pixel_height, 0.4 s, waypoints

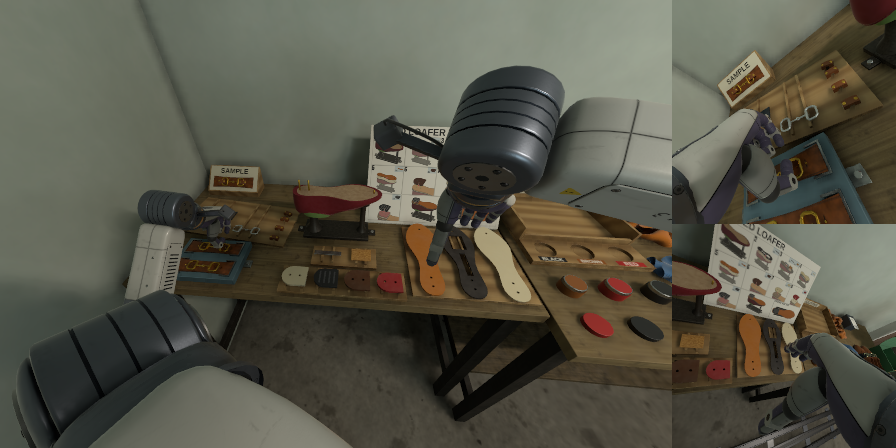R 176 270 278, 0 100 0, 61 0 79, 96, tips 15 -12 123, 21 106 124, 4 106 125, -13 107 122, -28 104 102. L -311 484 485, 0 100 3, 1 3 -100, 10, tips 17 -29 106, 18 -65 108, 6 -44 74, -10 -40 66, -22 -39 59. Base. Head 38 42. Camera 532, 0 66 75, 100 0 0

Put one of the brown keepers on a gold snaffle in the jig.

R446234263 L274230038512519499499t500500500i500500500m500500500r500500500l500500500 B500500500
